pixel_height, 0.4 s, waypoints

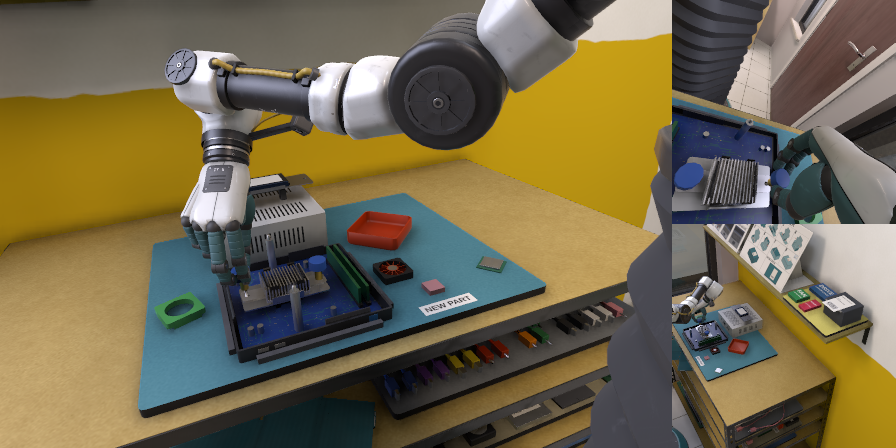R -144 275 472, 0 100 0, -8 0 -100, 17, tips 14 31 124, 24 62 125, 6 64 126, -10 43 56, -22 42 51. Base. Camera 356, -3 42 91, 100 7 0

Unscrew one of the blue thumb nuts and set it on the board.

R219269098500515500486t503514496i498493498m500491496r500500500l501499501 B500500500
